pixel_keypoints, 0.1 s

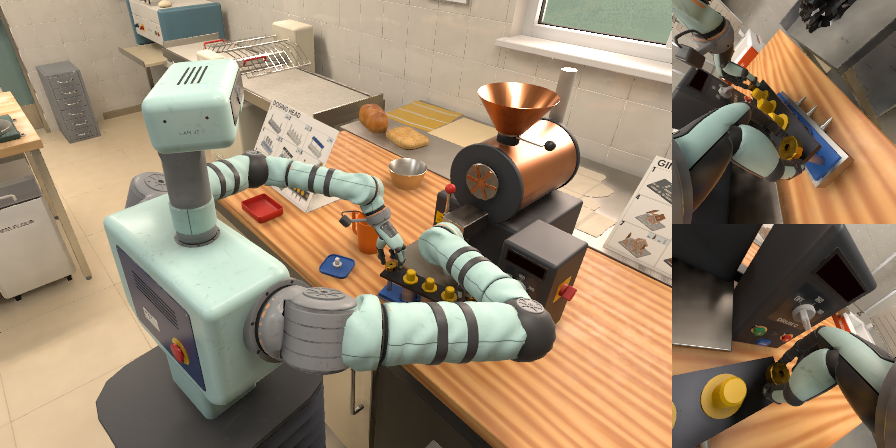R 314 178 1041, 1 82 57, 100 0 -2, 17, tips 13 19 104, 13 59 105, 5 36 62. L 137 103 1152, 1 82 57, -76 -37 54, 18, tips 13 -19 104, 12 -63 105, 6 -37 62. Base. Camera 870, -1 -82 -57

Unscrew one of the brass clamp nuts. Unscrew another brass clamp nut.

R644554499631615498640615499t501508498i500494498m500500499 L556501499548555497558563501t501493498i501510498m499500498 B500500500
